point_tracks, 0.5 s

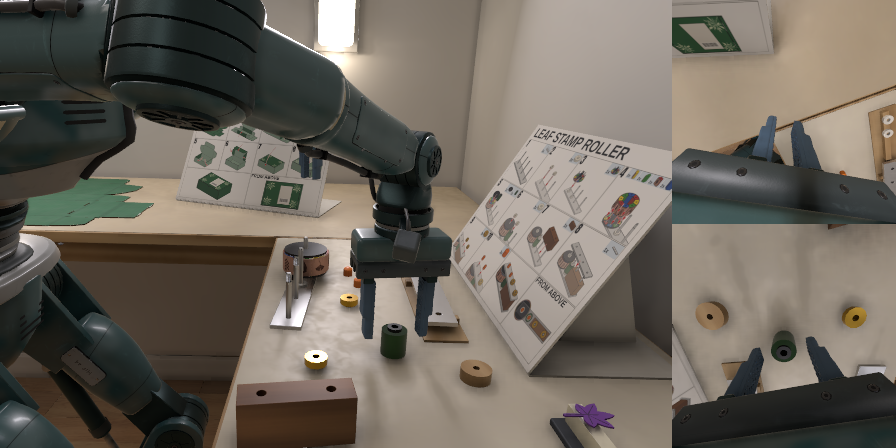R 73 126 600, -3 96 28, -99 1 -15, 57. L -57 -114 1086, -2 96 28, 83 17 -53, 21. Base. Camera 328, 3 -96 -28
0: (400.4, 232.2, 0.566)
1: (423.6, 323.4, 0.606)
2: (363.0, 326.1, 0.594)
10: (310.2, 117.6, 1.053)
11: (317.2, 173.2, 1.076)
12: (302.5, 171.1, 1.097)
base: (0.000, 0.000, 0.000)

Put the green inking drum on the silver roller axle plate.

0: (399.6, 244.8, 0.570)
1: (418.1, 334.8, 0.609)
2: (367.0, 337.1, 0.599)
10: (310.2, 117.6, 1.053)
11: (317.2, 173.2, 1.076)
12: (302.5, 171.1, 1.098)
